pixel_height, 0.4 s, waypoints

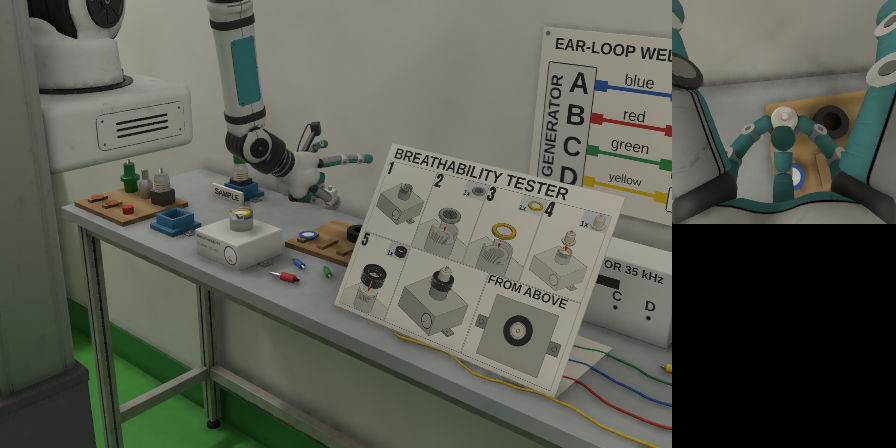R -11 532 1542, 60 59 54, 4 65 -76, 92, tips 0 -119 127, 110 -36 130, 14 17 144, 12 -18 94, -20 -8 143. Camera 624, 0 36 93, 100 0 0

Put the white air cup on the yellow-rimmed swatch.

R273179148497491502497t500500500i501500499m496497498r500500500l505503497
